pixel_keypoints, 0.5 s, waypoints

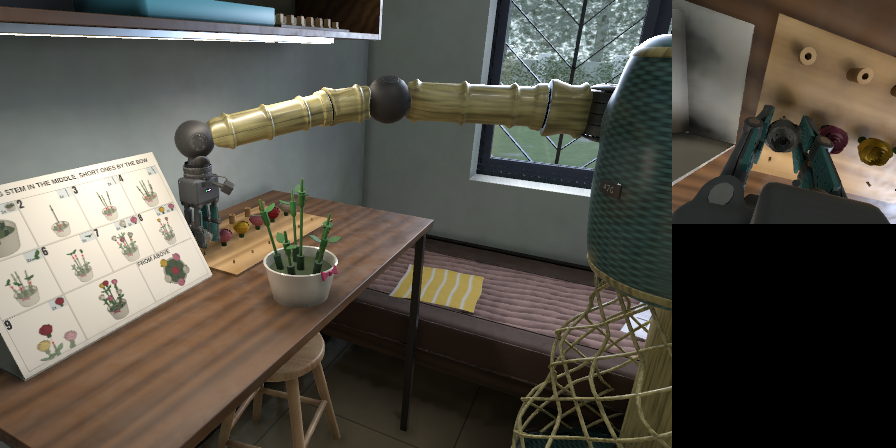R -317 28 1175, -1 94 34, 47 -30 83, 36. Camera 493, 2 -94 -34

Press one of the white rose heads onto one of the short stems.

R389410430393489450397485426
